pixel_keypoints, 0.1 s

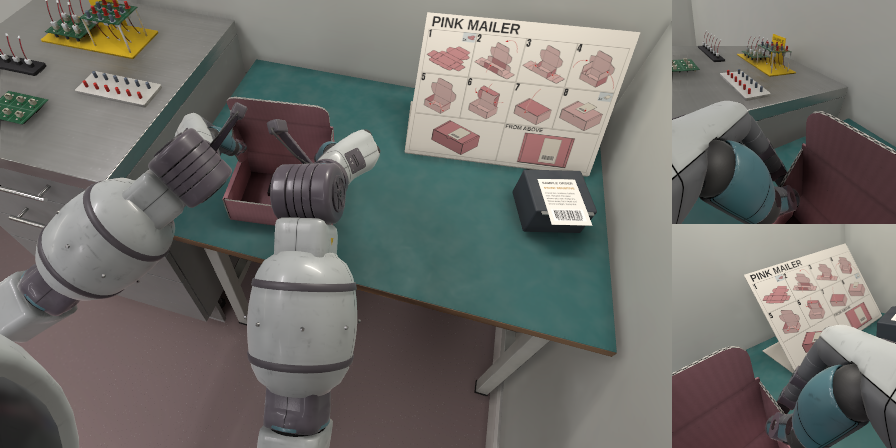R -3 -130 807, -28 -10 95, 89 -41 22, 0, tips 26 45 153, 26 68 156, 9 56 79. L -196 -150 827, 38 2 93, 79 52 -33, 0, tips 25 -50 153, 24 -73 156, 9 -56 79. Base. Camera 740, 0 -58 -82

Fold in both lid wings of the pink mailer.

R515391505490400504498394504t501518493i503478492m500500500 L358364500406388497397379500t494486494i504523492m500500500 B500500500
